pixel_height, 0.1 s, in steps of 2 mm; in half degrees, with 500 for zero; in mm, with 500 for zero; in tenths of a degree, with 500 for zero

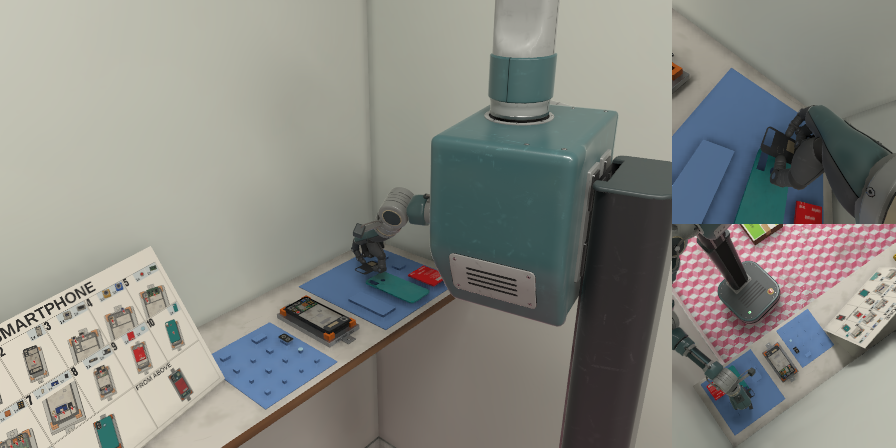R 48 741 1351, 6 100 3, -60 1 80, 21, tips 17 22 107, 17 70 108, 6 45 64, -10 42 57, -22 41 52. Base. Camera 1630, -2 41 91, 100 5 0

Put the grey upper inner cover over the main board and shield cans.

R353275444500500500485t500504499i501495499m500500500r500500500l501499501
